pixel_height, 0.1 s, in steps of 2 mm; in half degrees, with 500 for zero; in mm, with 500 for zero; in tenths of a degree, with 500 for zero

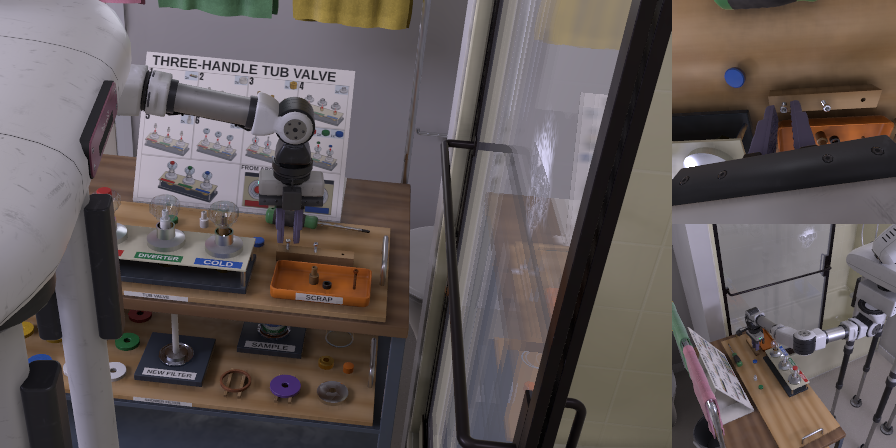R -32 797 1267, -1 100 -1, 100 1 8, 17. Base. Camera 1700, 3 52 85, 100 -7 0

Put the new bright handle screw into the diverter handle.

R295225462500500500503 B500500500
